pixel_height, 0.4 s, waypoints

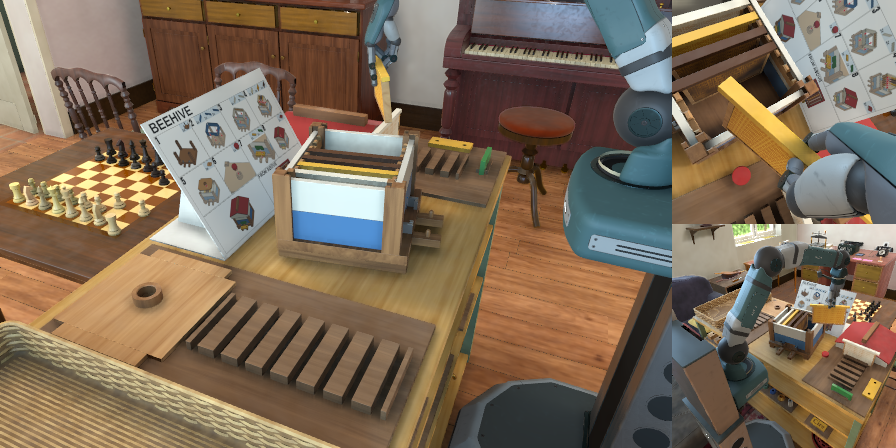R 143 300 1154, 60 80 3, -80 60 -3, 0, tips 24 76 98, 22 117 119, 5 40 64. Base. Camera 611, 0 53 85, 100 0 0

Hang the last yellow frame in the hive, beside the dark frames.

R398066311500536500500t500505494i500496502m500500499 B500500500
